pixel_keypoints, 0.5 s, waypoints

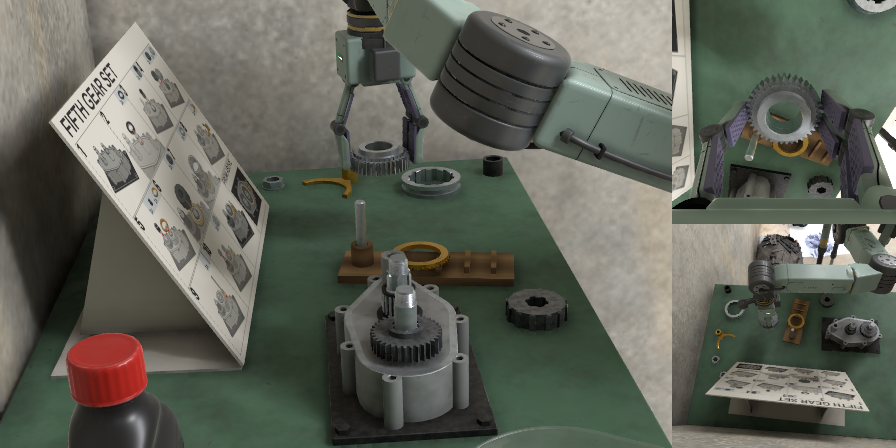R 52 -88 1258, 5 92 40, 97 -14 22, 73. Base. Camera 527, -5 -92 -39

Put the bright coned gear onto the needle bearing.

R546276337510449348590438337 B500500500
